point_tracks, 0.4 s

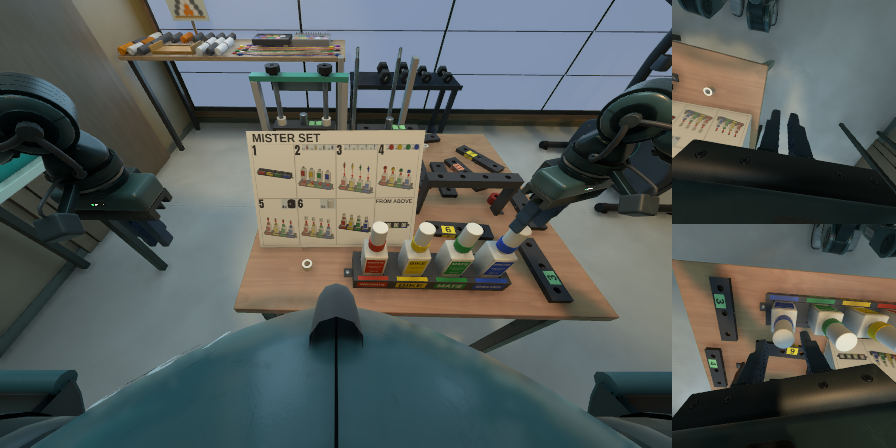R 366 -2 440, 0 64 77, -96 21 -18, 44. L -300 24 391, 0 63 78, -100 -1 1, 12. Base. Head 0 50. Camera 549, 0 -64 -77
0: (580.2, 170.3, 0.347)
1: (541.9, 218.2, 0.446)
2: (514.4, 225.3, 0.434)
10: (101.2, 182.6, 0.298)
11: (147.5, 236.9, 0.391)
12: (166.5, 237.1, 0.391)
base: (0.000, 0.000, 0.000)
head: (0.001, 0.873)

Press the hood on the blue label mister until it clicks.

0: (579.6, 170.8, 0.348)
1: (534.9, 220.3, 0.444)
2: (521.1, 223.8, 0.438)
head: (0.001, 0.872)
